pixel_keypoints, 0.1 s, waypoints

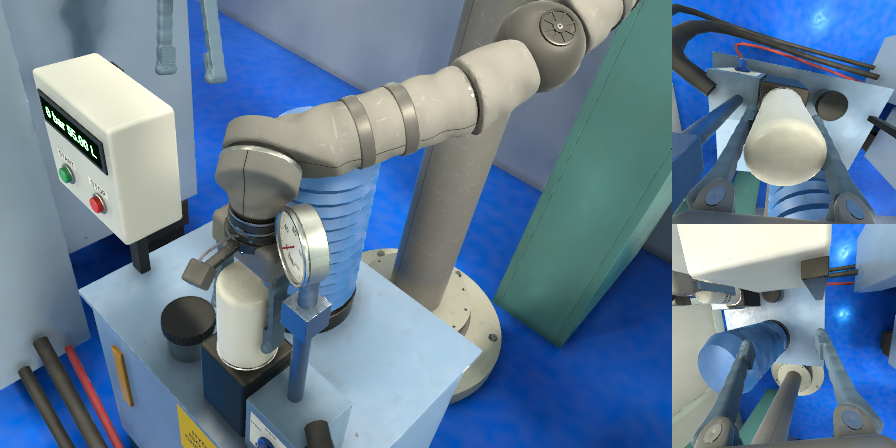R -211 -224 826, -4 93 37, -79 -26 56, 95. L -115 120 741, -16 73 66, -73 -54 42, 81. Camera 791, 12 -74 -66

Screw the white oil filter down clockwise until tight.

R349138498381275500329261499 L415535504418597520405681476
